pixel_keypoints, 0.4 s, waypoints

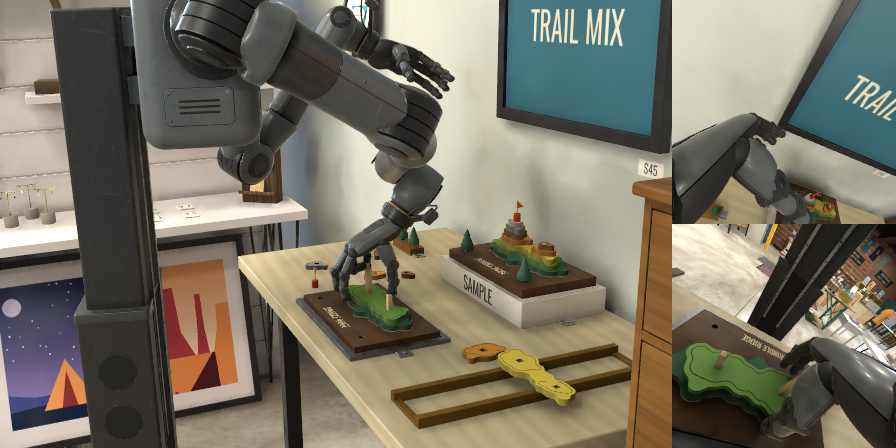R 60 123 1481, 2 97 24, -99 6 -14, 74, tips 17 1 123, 28 91 125, 6 92 124, -13 42 61. L 193 -302 1651, 53 68 -50, -72 5 -70, 96, tips 17 13 122, 29 -106 123, 6 -107 125, -18 -107 121. Base. Camera 566, -3 -96 -27

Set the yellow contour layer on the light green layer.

R535479485559571485513576486t500505500i500498500m500498500r500498505 B500500500
